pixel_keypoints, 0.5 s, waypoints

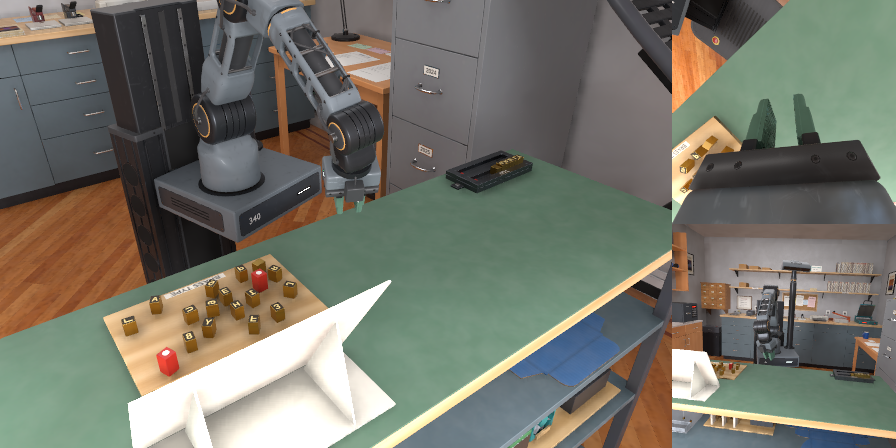R 23 -42 1012, -4 59 81, 99 -10 12, 25. Base. Camera 1442, -2 -86 -51

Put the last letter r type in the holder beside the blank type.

R427453409440507432462516407 B500500500
